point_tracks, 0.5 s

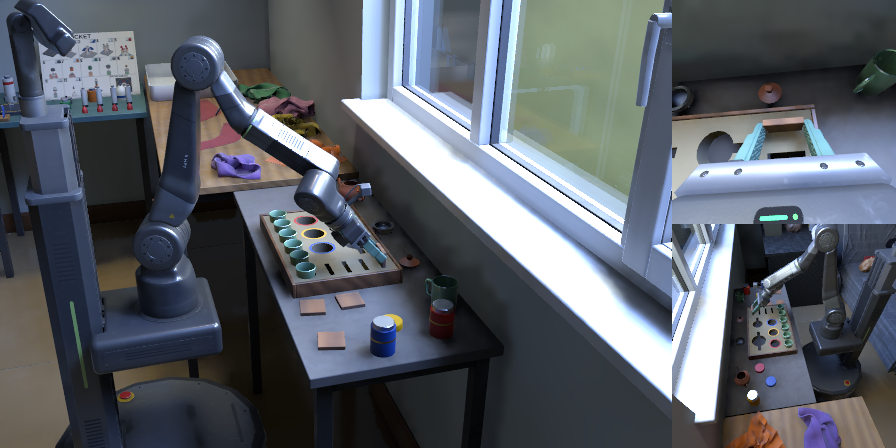R 95 65 1719, 64 60 48, 27 41 -87, 55. Base. Camera 1584, 0 -91 -42
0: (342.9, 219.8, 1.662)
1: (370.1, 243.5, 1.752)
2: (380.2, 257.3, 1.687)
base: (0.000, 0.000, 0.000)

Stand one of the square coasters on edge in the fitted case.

0: (342.2, 223.7, 1.666)
1: (370.3, 247.9, 1.752)
2: (379.0, 259.9, 1.695)
